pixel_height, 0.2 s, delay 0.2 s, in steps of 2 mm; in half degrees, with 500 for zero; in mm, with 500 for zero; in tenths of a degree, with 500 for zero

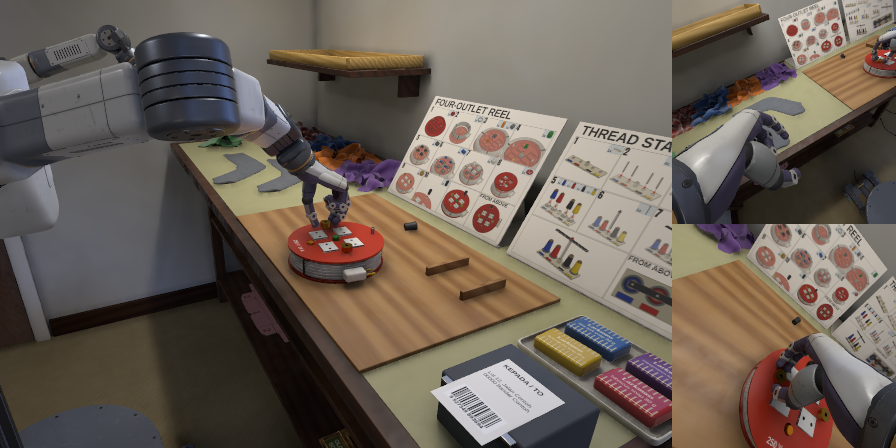R -22 351 849, 0 100 0, 87 0 49, 27, tips 15 26 124, 24 68 125, 6 68 126, -10 41 66, -21 40 59. L -481 195 1262, 11 93 -36, -95 -2 -32, 27, tips 15 -14 124, 21 -77 125, 6 -34 76, -9 -32 67, -20 -34 61. Base. Camera 1225, 0 39 92, 100 0 0

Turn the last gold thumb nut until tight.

R324218437501428500501t500500500i500500500m500501499r500500500l500499501 L162109515500500500499t500500500i500500500m500500500r500500501l501500501 B500500500
